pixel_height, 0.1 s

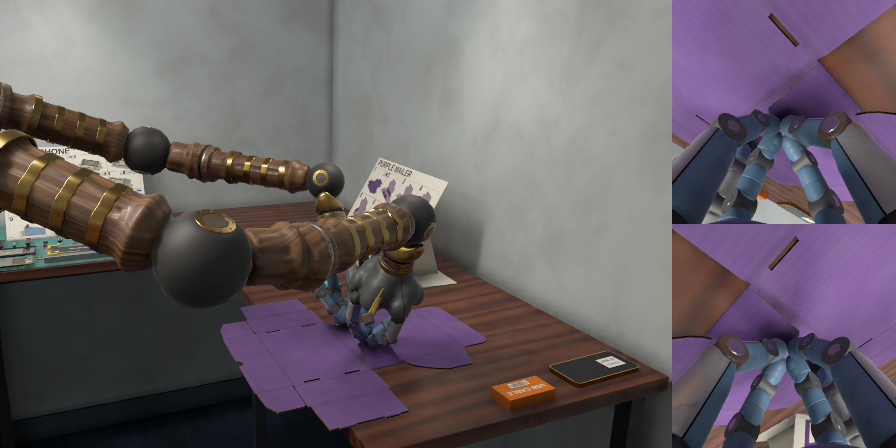R 72 496 1073, -18 90 40, -36 -44 82, 5, tips 0 -10 178, 14 5 180, 0 15 180, -14 5 180. L 28 496 1173, 17 90 -40, -35 44 83, 4, tips 0 9 177, 14 -5 180, 0 -15 180, -14 -5 180. Base. Camera 538, 0 25 97, 100 -1 0

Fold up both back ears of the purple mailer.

R371338031502501500502t500495503i498495499m500496498r502496499 L347317031498499500502t500506503i498505499m500503499r503506499 B500500500
